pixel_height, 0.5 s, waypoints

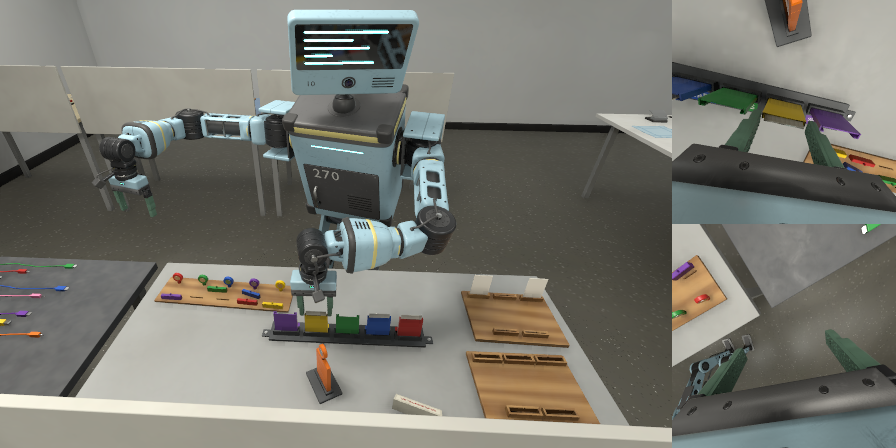R -649 618 1017, 0 100 0, -95 0 33, 110. L -48 714 667, 2 100 0, -100 2 5, 62. Base. Camera 816, 0 55 83, 100 -1 0

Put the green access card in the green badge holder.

R137209197500501500500 L341295141 B500500500
